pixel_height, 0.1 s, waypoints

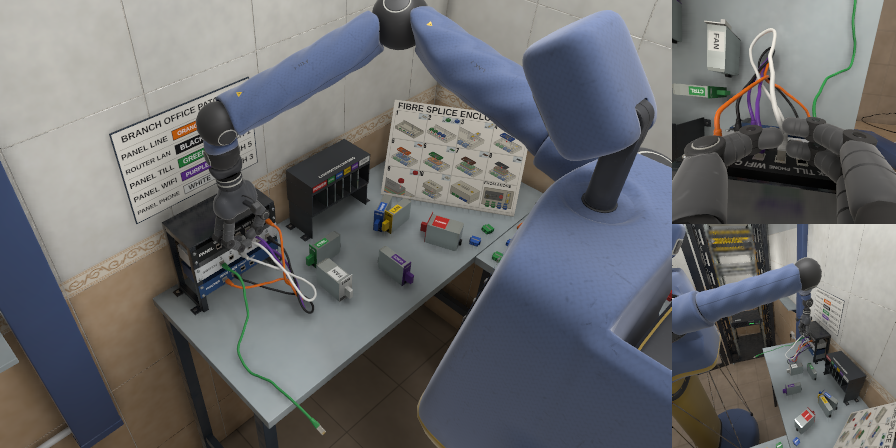R -214 1006 1041, 11 99 -3, -69 6 -72, 0, tips 0 -12 158, 15 7 159, -15 13 161. Base. Camera 1205, 0 67 74, 100 -1 0

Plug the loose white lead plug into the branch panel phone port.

R246240198508497503500t500514491i500492494m500486493 B500500500
